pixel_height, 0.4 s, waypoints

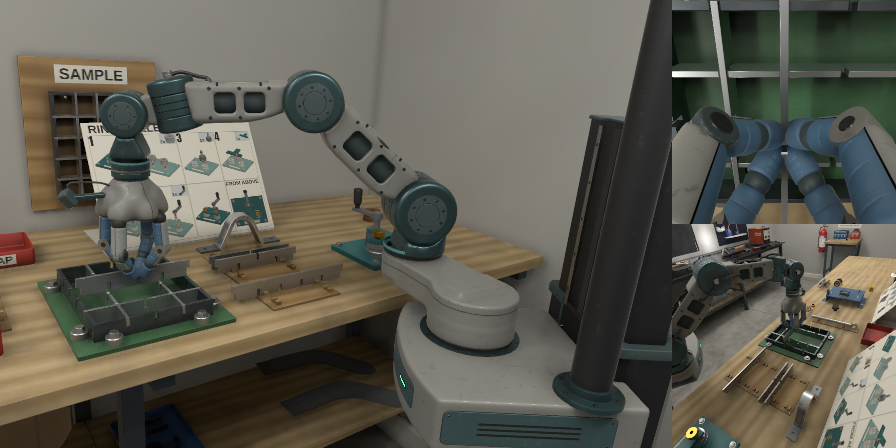R -319 365 872, 0 100 1, 14 -1 99, 6, tips 0 -12 156, 13 0 156, 0 13 156, -12 0 156. Base. Camera 440, 2 29 96, 100 -6 0

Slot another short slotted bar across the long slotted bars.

R135272066500500500494t500520487i467500476m500469476r532500476 B500500500
